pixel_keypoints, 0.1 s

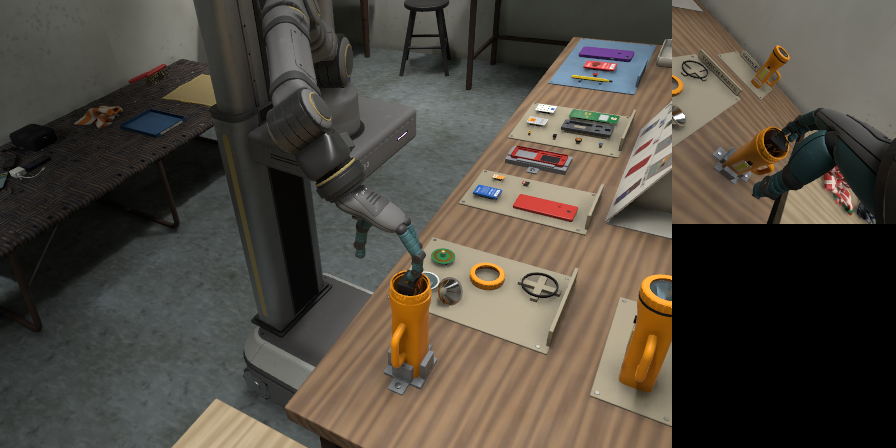R 68 48 742, 9 81 59, 84 26 -49, 70, tips 13 -2 105, 18 81 105, 3 80 105. Camera 1460, -8 -80 -59

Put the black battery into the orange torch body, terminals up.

R540440512514538513574568511t500500500i500500500m500500500
